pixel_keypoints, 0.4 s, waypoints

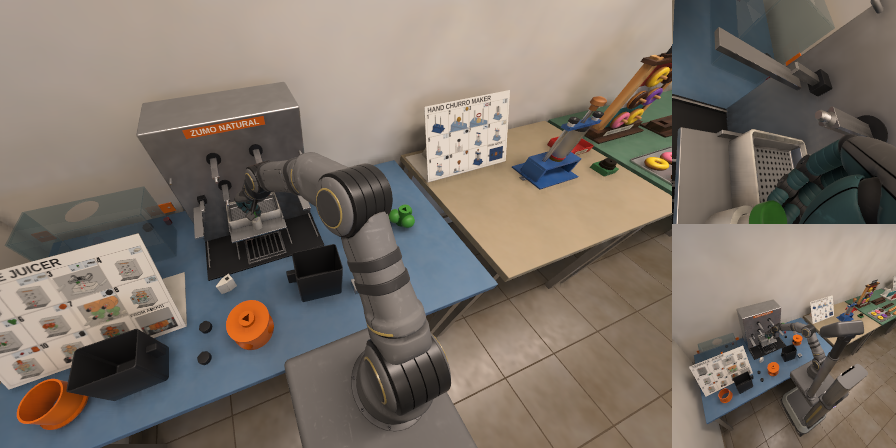R -247 -33 794, 11 54 84, -88 -34 33, 17, tips 10 25 104, 18 56 105, 4 52 106. Base. Camera 785, 0 -64 -77

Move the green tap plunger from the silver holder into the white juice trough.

R402448514421488515416484509t500510497i500496499m500494497 B500500500
